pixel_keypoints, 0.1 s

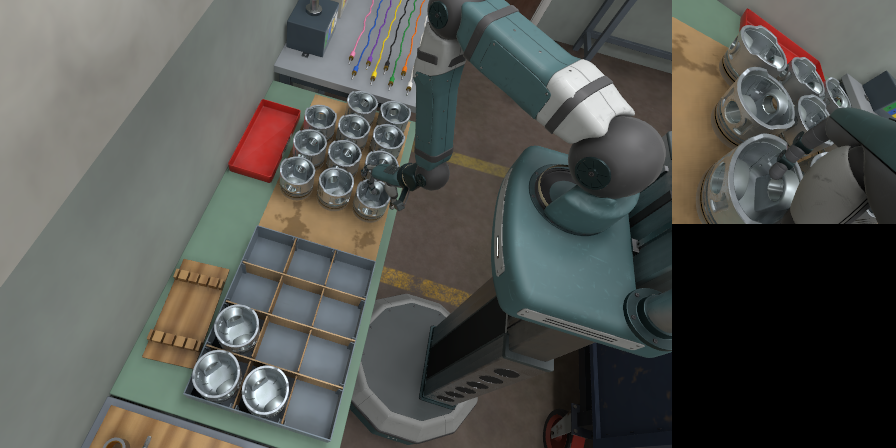R 122 -84 1178, -5 48 88, -65 -68 33, 81, tips 15 -1 124, 21 64 125, 4 126 121. Base. Camera 1069, 12 -49 -86

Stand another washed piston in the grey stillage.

R545423520553480517526441519t500500500i500500500m500500499
